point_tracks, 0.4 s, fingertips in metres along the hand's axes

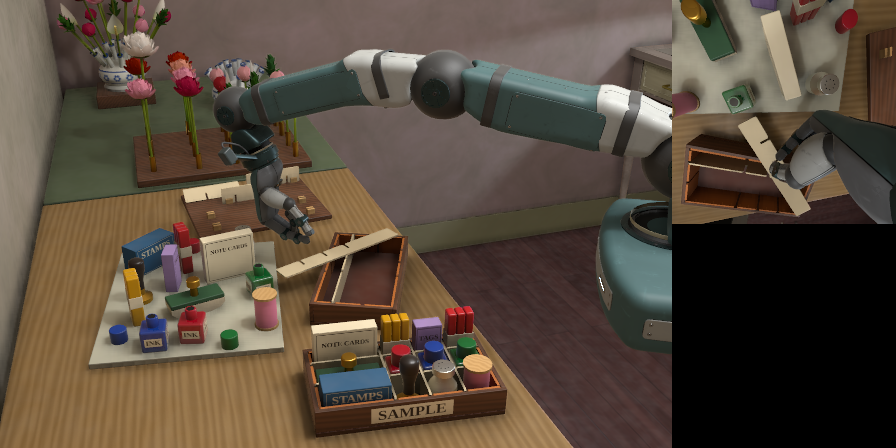R -52 17 1241, 75 62 -24, -29 63 72, 0, tips 16 36 123, 16 55 124, 7 43 72. Base. Camera 637, -2 -90 -44
0: (252.8, 190.2, 1.271)
1: (305.8, 229.6, 1.234)
2: (302.8, 237.0, 1.248)
3 thumb: (0.016, 0.036, 0.123)
4 index: (0.016, 0.055, 0.124)
5 middle: (0.007, 0.043, 0.072)
base: (0.000, 0.000, 0.000)

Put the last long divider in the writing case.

0: (253.5, 194.8, 1.275)
1: (307.0, 232.5, 1.236)
2: (303.1, 242.3, 1.254)
3 thumb: (0.015, 0.031, 0.125)
4 index: (0.015, 0.062, 0.125)
5 middle: (0.007, 0.043, 0.075)
